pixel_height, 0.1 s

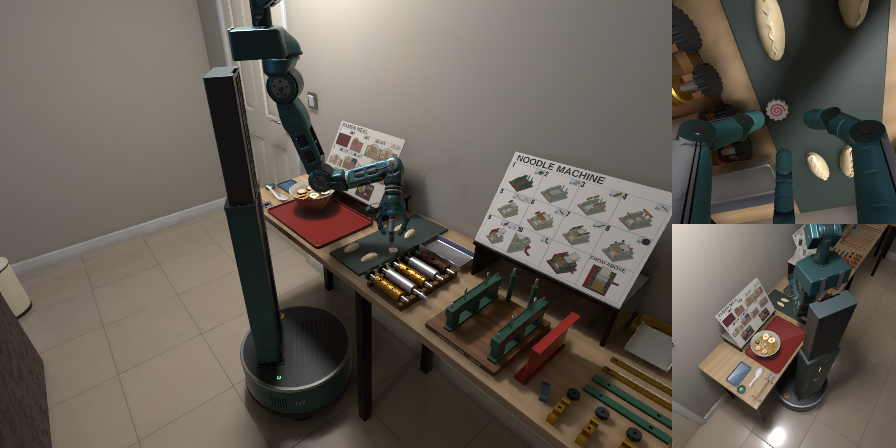R 169 749 1207, 0 100 1, 15 -1 99, 46, tips 0 -31 152, 27 16 152, -27 16 153. Base. Camera 836, -2 50 87, 100 5 0

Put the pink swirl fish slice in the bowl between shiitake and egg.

R392234086499502500501t500500500i500500500m500500500 B500500500
